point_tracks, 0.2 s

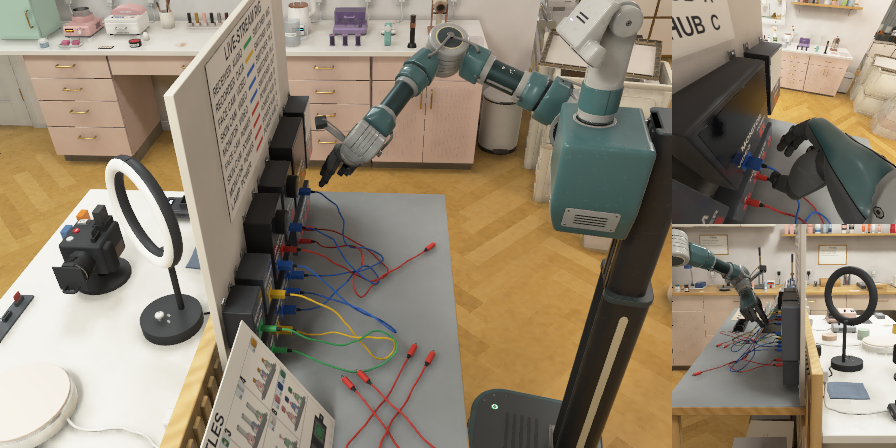R -28 -115 1464, -49 66 56, 18 -56 81, 30, tips 15 24 124, 23 70 125, 6 69 125, -10 40 66, -22 39 59. Base. Camera 972, -3 -81 -58
0: (348.1, 140.8, 1.397)
1: (321.7, 181.7, 1.444)
2: (325.6, 171.7, 1.485)
3: (0.015, 0.024, 0.124)
4: (0.023, 0.070, 0.125)
5: (0.006, 0.069, 0.125)
6: (-0.010, 0.040, 0.066)
7: (-0.022, 0.039, 0.059)
base: (0.000, 0.000, 0.000)

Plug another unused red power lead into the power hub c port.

0: (358.8, 136.0, 1.386)
1: (331.9, 177.3, 1.434)
2: (335.6, 167.3, 1.475)
3: (0.016, 0.024, 0.124)
6: (-0.010, 0.040, 0.065)
